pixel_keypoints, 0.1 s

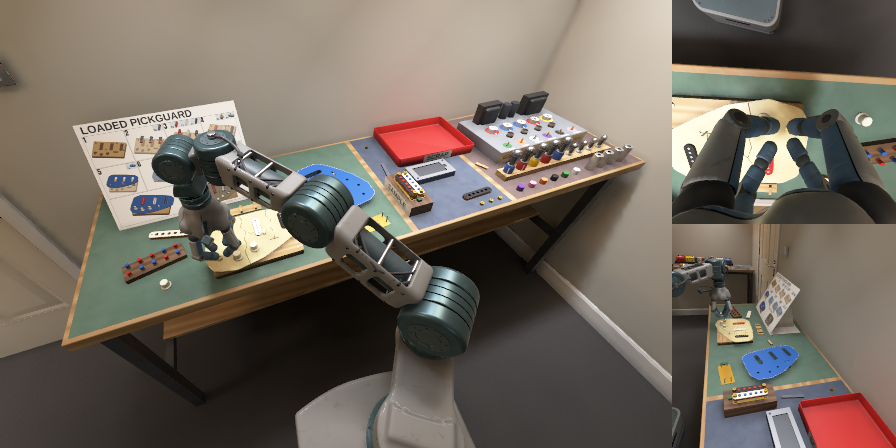R -289 62 722, 0 69 72, -94 -25 24, 20, tips 0 -21 155, 19 0 155, 0 18 154, -27 0 155. Base. Head -13 47. Camera 647, 0 -69 -73

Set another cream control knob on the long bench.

R384485523407539520388532521t500494502i507500503m500509503r500500502 B500500500
